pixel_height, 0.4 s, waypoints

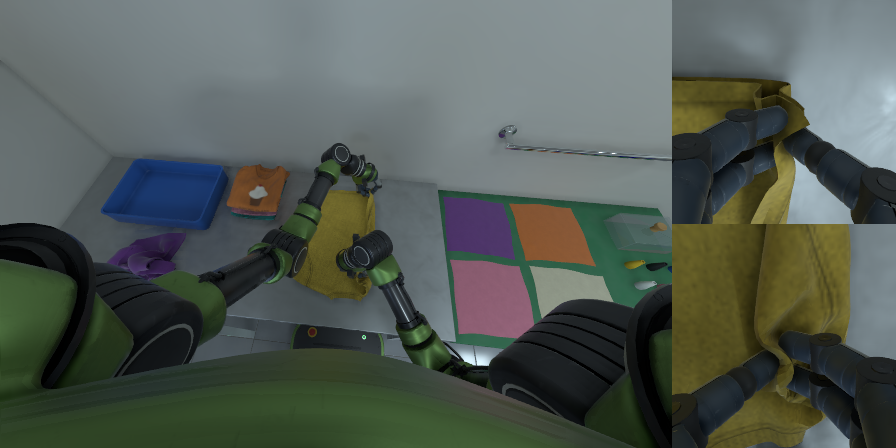R 74 749 218, 25 97 2, 96 -25 -11, 0, tips 0 -11 144, 12 6 146, -12 5 147. L 134 741 535, 30 95 5, 95 -30 -5, 0, tips 0 8 146, 12 -6 147, -12 -7 146. Base. Head 5 62. Camera 784, 0 88 47, 100 0 0

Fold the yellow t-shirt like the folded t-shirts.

R354270034500500506534t500484501i500520500m500521499 L364192035501499519547t500525500i500475499m500475501 B500500500
